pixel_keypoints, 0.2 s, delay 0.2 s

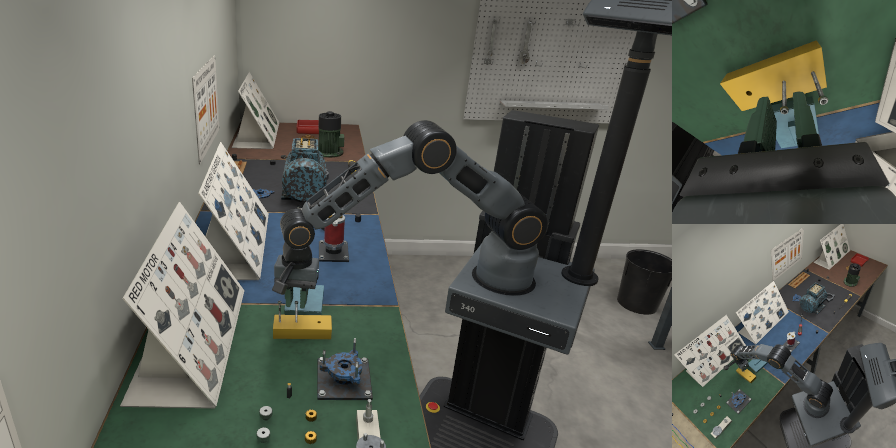R -93 178 1295, -4 89 45, -99 -9 10, 22. Base. Camera 840, 4 -89 -45

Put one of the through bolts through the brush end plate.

R460545500465611501455610499 B500500500
